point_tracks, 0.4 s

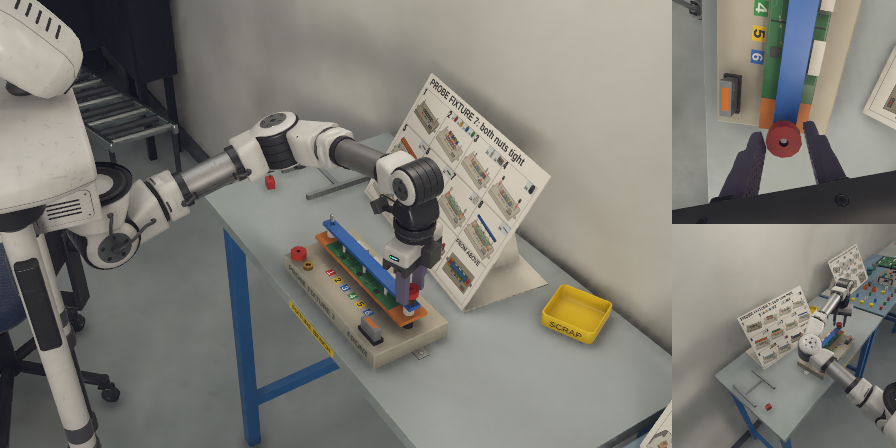R 127 112 1460, 0 79 61, 60 -49 63, 38. Base. Camera 1097, 0 -79 -61
0: (413.0, 233.3, 1.387)
1: (399.9, 297.7, 1.441)
2: (418.5, 279.6, 1.478)
base: (0.000, 0.000, 0.000)

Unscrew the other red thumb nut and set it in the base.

0: (413.0, 233.3, 1.387)
1: (406.0, 291.6, 1.454)
2: (412.7, 285.5, 1.466)
